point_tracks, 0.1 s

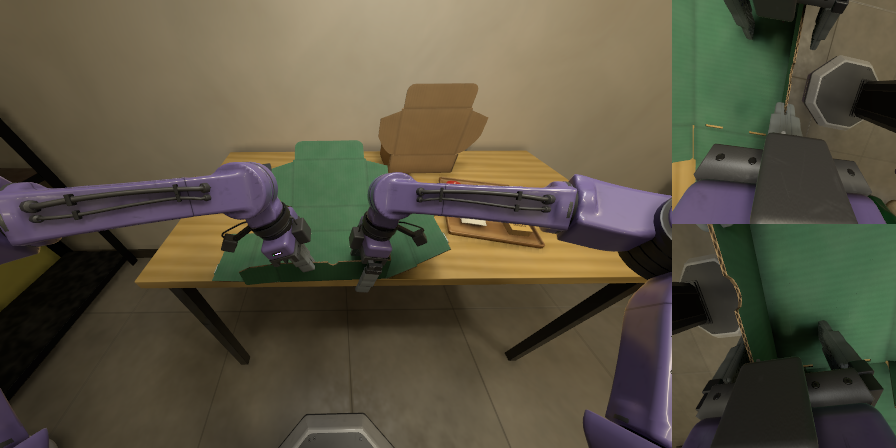R 56 104 529, -21 74 64, -6 -66 75, 93. L -62 84 473, 34 65 68, 4 71 -70, 2. Base. Head -1 43. Camera 456, 0 -73 -68
0: (375.1, 230.6, 0.453)
1: (362.5, 288.3, 0.487)
2: (355.5, 249.2, 0.572)
10: (276.3, 226.6, 0.391)
11: (305.6, 267.3, 0.465)
12: (306.1, 258.4, 0.481)
base: (0.000, 0.000, 0.000)
head: (-0.018, 0.754)

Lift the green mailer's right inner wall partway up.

0: (374.7, 233.2, 0.463)
1: (362.6, 290.3, 0.493)
2: (355.6, 252.1, 0.580)
10: (277.0, 227.2, 0.396)
11: (305.8, 267.4, 0.470)
12: (306.2, 259.5, 0.484)
